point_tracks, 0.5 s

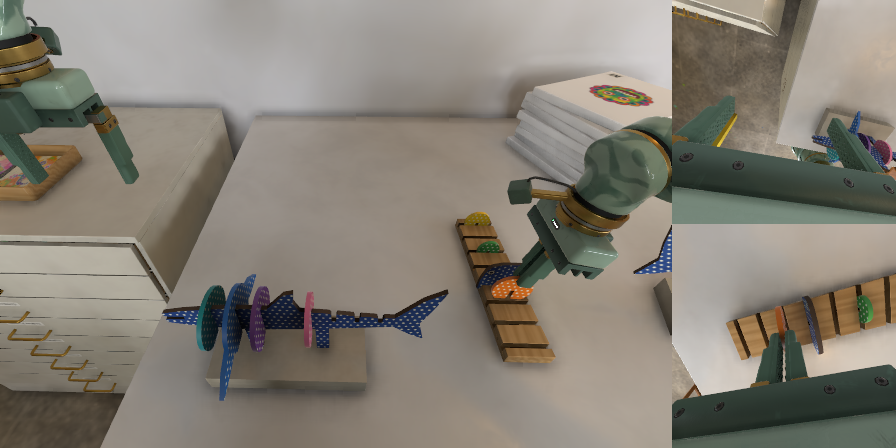R 288 80 488, -17 71 69, 8 -69 72, 5. L -327 -66 414, 0 73 69, 100 0 0, 110. Base. Head 0 43. Camera 486, 0 -73 -69
0: (579.3, 218.8, 0.405)
1: (527.4, 282.1, 0.479)
2: (521.5, 268.8, 0.497)
10: (18.0, 74.2, 0.331)
11: (131.6, 171.5, 0.414)
12: (30.6, 171.5, 0.414)
base: (0.000, 0.000, 0.000)
head: (-0.001, 0.758)

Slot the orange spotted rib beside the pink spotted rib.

0: (506.6, 206.1, 0.353)
1: (456.9, 269.8, 0.438)
2: (462.7, 260.9, 0.450)
10: (17.9, 74.4, 0.331)
11: (131.5, 171.6, 0.414)
12: (30.6, 171.6, 0.414)
